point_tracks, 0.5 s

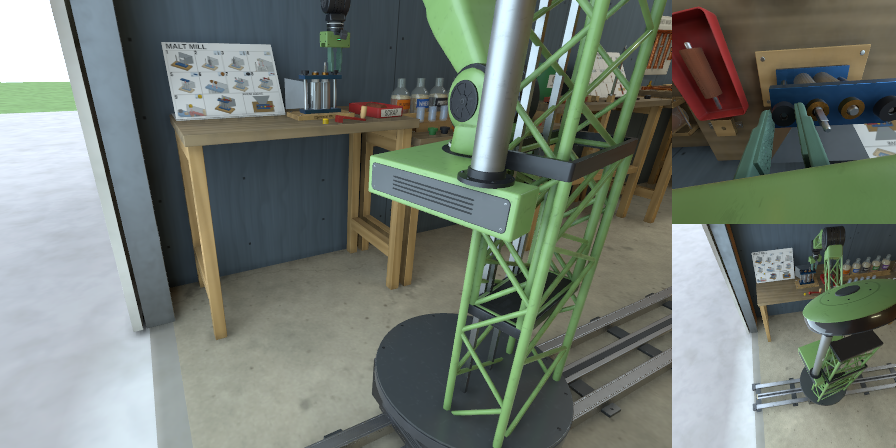R -5 -592 1484, -1 92 40, -79 24 -56, 27. Base. Camera 1018, 1 -92 -40
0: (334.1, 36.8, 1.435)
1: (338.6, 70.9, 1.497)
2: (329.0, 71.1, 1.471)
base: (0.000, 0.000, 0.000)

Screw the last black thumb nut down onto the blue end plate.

0: (334.1, 36.7, 1.435)
1: (340.1, 70.9, 1.501)
2: (327.5, 71.1, 1.466)
